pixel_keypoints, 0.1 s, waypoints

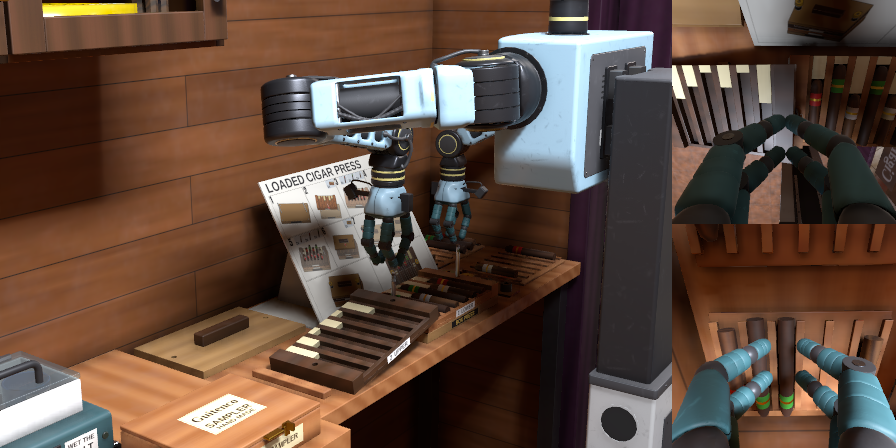R 273 24 2193, 1 97 25, -60 20 -77, 24, tips 19 -20 131, 19 20 131, -19 20 131, -19 -20 131. L 92 61 1656, 0 97 24, 60 -19 78, 0, tips 19 8 131, 19 -6 131, -19 -6 131, -19 10 131. Base. Camera 617, -1 -97 -25

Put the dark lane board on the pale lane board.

R614440500619510501607517499t500500500i500500500m500500500r500499500 L548454495551549496545553496t500491495i500515491m500515492r500481492 B501500501
